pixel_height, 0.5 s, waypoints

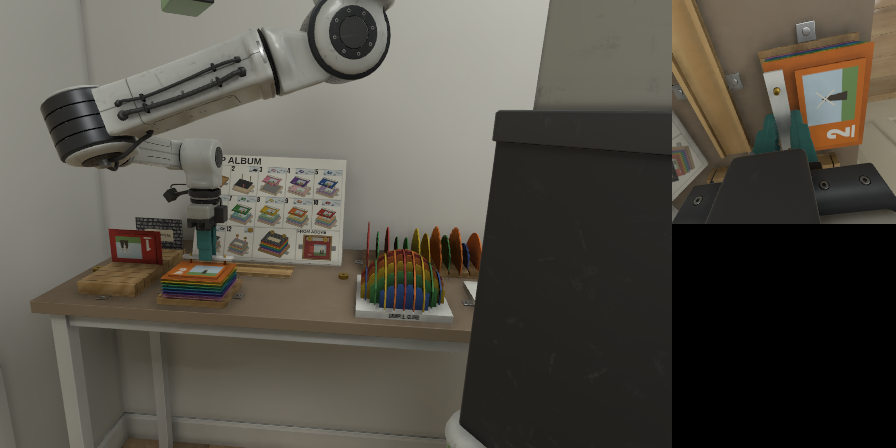R -286 317 906, 0 100 0, -6 0 -100, 17. Base. Camera 372, 1 25 97, 100 -4 0

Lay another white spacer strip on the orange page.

R207256047500500500493 B499500500
